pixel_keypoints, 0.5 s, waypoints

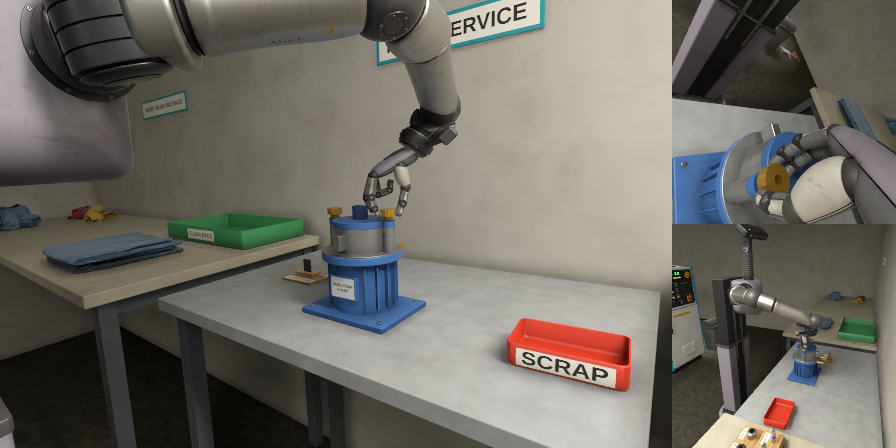R 95 -24 717, 6 99 15, -100 5 8, 22, tips 14 23 104, 21 57 105, 4 57 105, -8 34 50. Base. Camera 292, -5 -99 -15

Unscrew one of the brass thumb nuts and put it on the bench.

R549377500552477519550479479t500522492i498489497m500487495r500501498 B500500500
